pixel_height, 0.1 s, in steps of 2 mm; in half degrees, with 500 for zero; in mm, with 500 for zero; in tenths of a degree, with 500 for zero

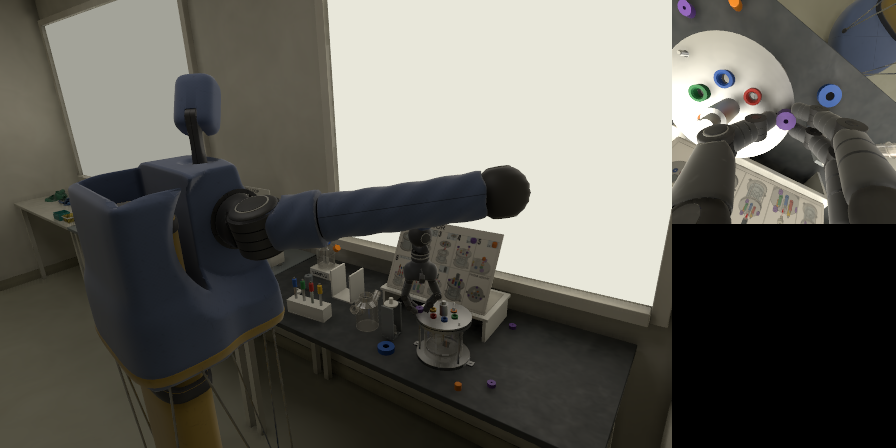R 241 771 1313, 0 100 0, -99 0 17, 16, tips 0 -20 176, 15 19 178, -15 18 178. Base. Camera 954, -2 33 95, 100 6 0

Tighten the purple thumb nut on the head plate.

R419306091500549500485t500509497i500491497m500494498 B500500500
